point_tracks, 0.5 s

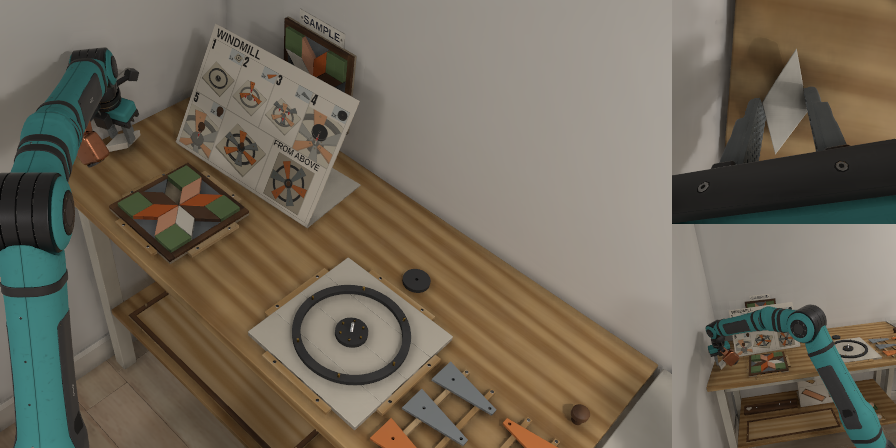R -505 -209 1756, 2 52 85, 93 30 -21, 37. Camera 1176, 7 -70 -71
0: (106.4, 100.6, 1.653)
1: (110.3, 130.9, 1.761)
2: (131.4, 137.6, 1.750)

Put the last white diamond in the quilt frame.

0: (104.9, 92.5, 1.637)
1: (110.2, 123.9, 1.744)
2: (129.1, 129.9, 1.734)
